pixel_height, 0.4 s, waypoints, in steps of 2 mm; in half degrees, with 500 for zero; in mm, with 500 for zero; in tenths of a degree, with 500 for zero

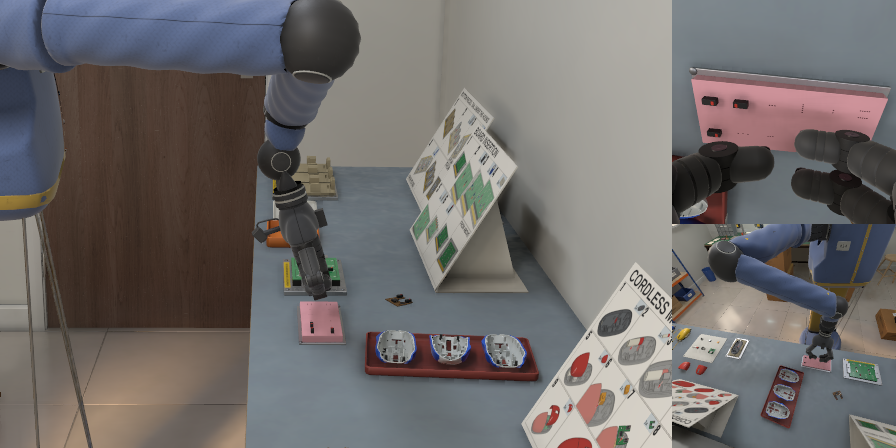R -12 710 1938, 30 95 -2, -8 4 100, 13, tips 0 -19 158, 15 17 160, -15 16 160. Base. Camera 1554, 1 29 96, 100 -2 0

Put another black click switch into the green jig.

R315314409507527494501t500501500i500500500m500500500 B500500499
